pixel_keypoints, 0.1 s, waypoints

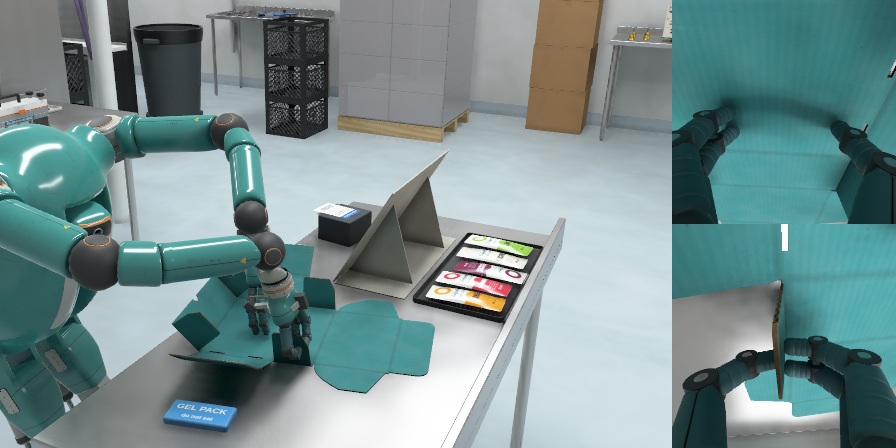R -72 256 1406, 25 88 41, 18 -46 87, 0, tips 0 -10 130, 12 7 131, -12 6 130. L -152 206 1570, 12 94 33, 21 -35 91, 95, tips 0 57 145, 12 -56 146, -12 -55 147. Base. Camera 797, 1 -93 -37

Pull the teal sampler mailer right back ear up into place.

R440602499455682499458673499t500515489i500486491m500488492 L423567502438623501424658506t500498500i500501501m500501500 B500500500
